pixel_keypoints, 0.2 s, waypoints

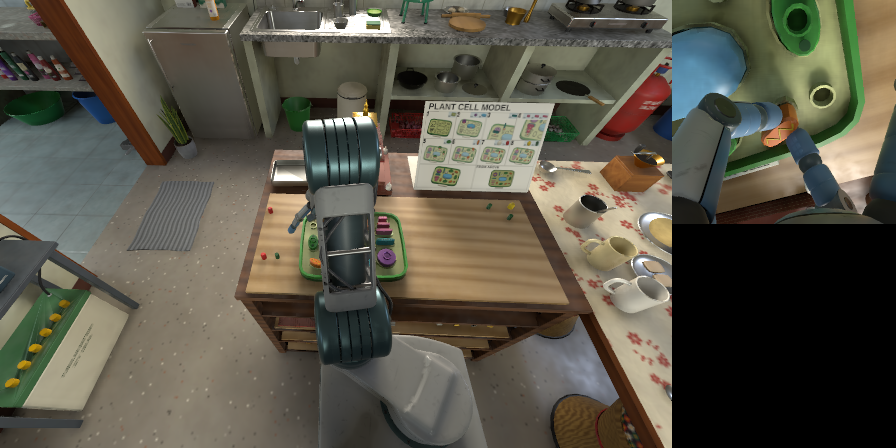R -33 -16 859, -3 55 83, -41 -76 49, 13, tips 0 -16 158, 112 0 147, 0 16 158, -112 0 148. Base. Camera 742, 0 -60 -80

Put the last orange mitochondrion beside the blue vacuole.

R488457505491496508487489501t500504498i500500500m500493497r500500500 B500500500
